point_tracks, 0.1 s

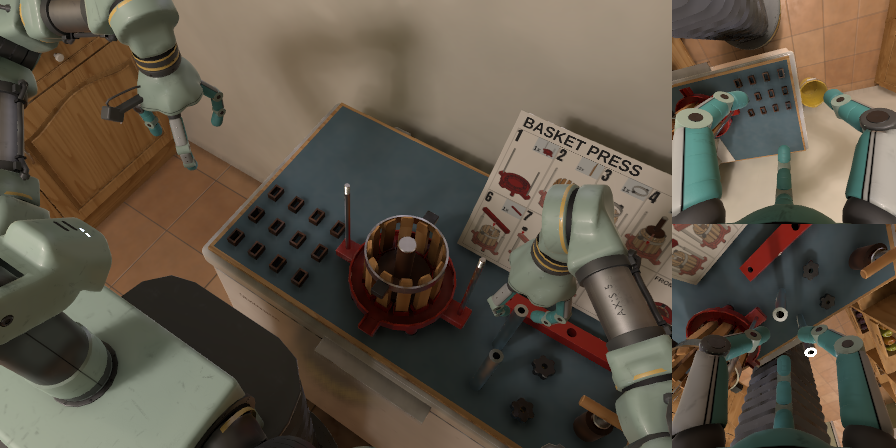R 280 120 810, 2 53 85, -21 83 -52, 38, tips 0 -27 147, 23 13 147, -23 13 146. L -236 -140 856, 2 53 85, -95 -25 18, 93, tips 0 58 147, 46 -27 147, -46 -26 147. Base. Camera 990, -3 -52 -85
0: (545.5, 265.8, 0.708)
1: (521.1, 285.5, 0.824)
2: (520.0, 320.2, 0.795)
3: (0.000, -0.027, 0.147)
4: (0.023, 0.013, 0.147)
5: (-0.023, 0.013, 0.146)
10: (165.5, 78.4, 0.754)
11: (155.7, 127.7, 0.866)
12: (219.7, 143.0, 0.846)
13: (0.000, 0.058, 0.147)
14: (0.046, -0.027, 0.147)
15: (-0.046, -0.026, 0.147)
base: (0.000, 0.000, 0.000)

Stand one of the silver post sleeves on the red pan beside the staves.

0: (550.1, 267.8, 0.733)
1: (524.2, 285.9, 0.850)
2: (527.5, 320.1, 0.820)
4: (0.024, 0.013, 0.147)
5: (-0.022, 0.013, 0.146)
10: (165.1, 78.5, 0.754)
11: (155.2, 127.7, 0.866)
12: (219.6, 143.2, 0.846)
13: (0.000, 0.055, 0.146)
14: (0.048, -0.027, 0.147)
15: (-0.048, -0.028, 0.147)
base: (0.000, 0.000, -0.001)
